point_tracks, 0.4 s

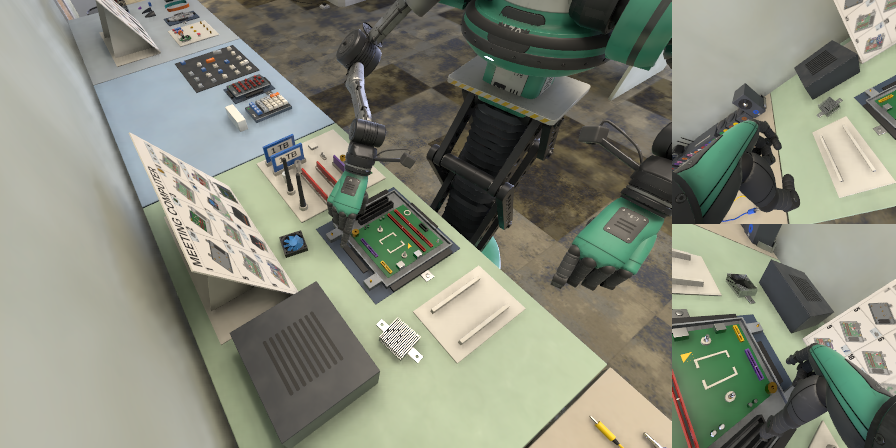R 41 5 830, 3 62 79, -44 72 -54, 67, tips 15 -9 124, 15 102 125, 7 44 74, -10 40 66, -21 39 59. L 361 74 540, 4 61 79, 74 -55 39, 24, tips 17 -20 107, 16 -74 108, 6 -44 74, -10 -40 66, -21 -39 59. Base. Camera 703, -5 -61 -79
0: (352.3, 190.7, 0.736)
1: (359.2, 212.4, 0.854)
2: (344.3, 238.5, 0.806)
3: (0.015, -0.009, 0.124)
4: (0.015, 0.102, 0.125)
5: (0.007, 0.044, 0.074)
6: (-0.010, 0.040, 0.066)
7: (-0.021, 0.039, 0.059)
10: (610.0, 223.4, 0.445)
11: (571.7, 261.9, 0.549)
12: (558.2, 279.0, 0.531)
13: (0.017, -0.020, 0.107)
14: (0.016, -0.074, 0.108)
15: (0.006, -0.044, 0.074)
16: (-0.010, -0.040, 0.066)
17: (-0.021, -0.039, 0.059)
base: (0.000, 0.000, 0.000)

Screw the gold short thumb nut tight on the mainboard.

0: (352.5, 190.9, 0.736)
1: (359.2, 212.3, 0.854)
2: (344.6, 239.0, 0.806)
3: (0.015, -0.008, 0.124)
4: (0.015, 0.103, 0.125)
5: (0.006, 0.044, 0.075)
6: (-0.011, 0.041, 0.065)
10: (610.1, 223.3, 0.445)
11: (571.8, 261.8, 0.549)
12: (558.2, 279.0, 0.531)
13: (0.017, -0.019, 0.107)
